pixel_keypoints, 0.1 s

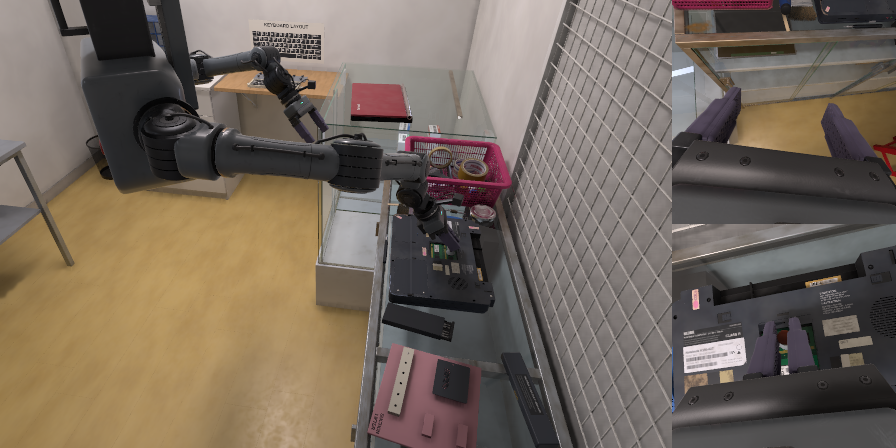R 325 54 1169, 62 67 41, -14 60 -79, 14. L -63 -298 1393, 59 77 24, -41 54 -73, 94. Base. Camera 1758, 2 -80 -60

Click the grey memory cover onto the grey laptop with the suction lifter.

R593488490615524492616532503 L458319500 B500500500
